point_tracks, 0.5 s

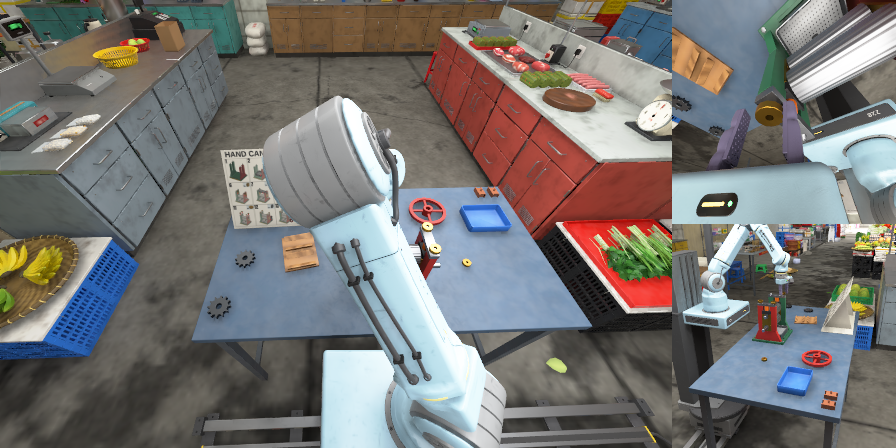R 99 11 689, 0 65 76, 93 27 -24, 40. Base. Head 0 49. Camera 779, 0 -65 -76
0: (376.7, 194.5, 0.598)
1: (360.7, 223.9, 0.696)
2: (382.0, 230.0, 0.682)
base: (0.000, 0.000, 0.000)
head: (-0.002, 0.860)

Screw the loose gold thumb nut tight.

0: (378.0, 192.3, 0.601)
1: (361.5, 225.3, 0.692)
2: (383.4, 224.7, 0.693)
